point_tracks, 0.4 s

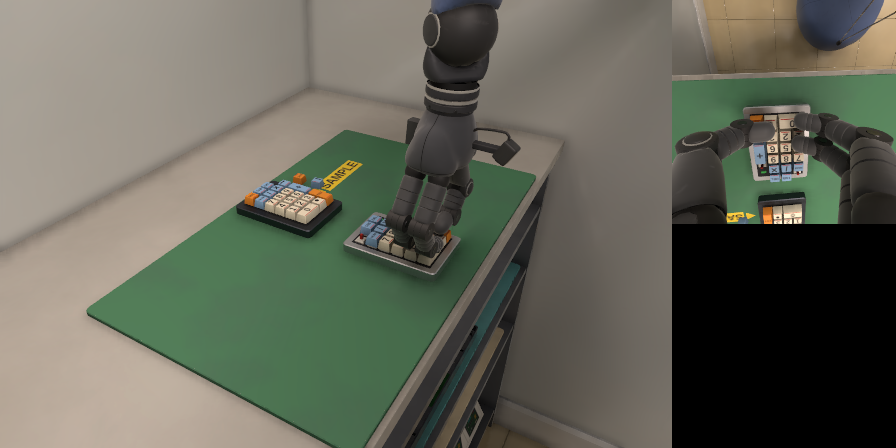R 125 19 722, -3 86 51, -60 39 -70, 20, tips 0 -22 159, 15 21 160, -15 20 160. Base. Camera 458, -1 -83 -55
0: (442.4, 152.7, 0.661)
1: (437.9, 231.6, 0.736)
2: (423.1, 244.3, 0.708)
3: (0.000, -0.022, 0.159)
4: (0.015, 0.021, 0.160)
5: (-0.015, 0.020, 0.160)
base: (0.000, 0.000, 0.000)

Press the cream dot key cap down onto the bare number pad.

0: (441.2, 162.9, 0.668)
1: (436.7, 240.3, 0.743)
2: (421.9, 253.2, 0.714)
3: (0.000, -0.023, 0.159)
5: (-0.015, 0.021, 0.160)
